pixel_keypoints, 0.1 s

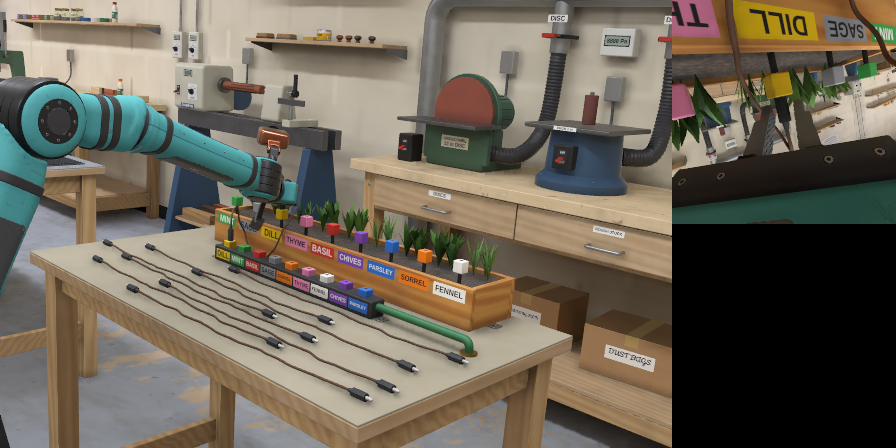R -131 -55 1857, 14 18 97, -98 -10 16, 24. Camera 505, 6 -97 -22

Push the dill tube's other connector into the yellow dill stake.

R435447496
